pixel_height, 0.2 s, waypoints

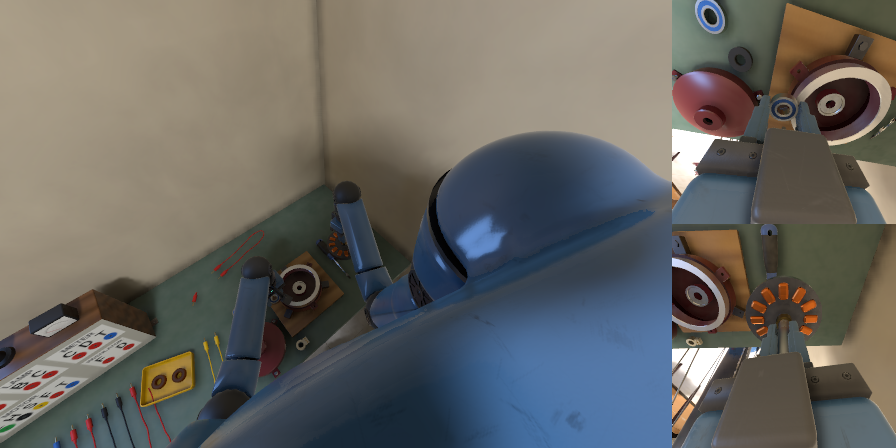R 29 757 462, 0 100 0, 65 0 76, 16. L -212 852 278, 0 100 -1, 72 0 69, 39. Base. Camera 951, 0 83 56, 100 0 0

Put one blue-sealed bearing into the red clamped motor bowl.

R343235198500500500492 L295282090500511500491 B500500500
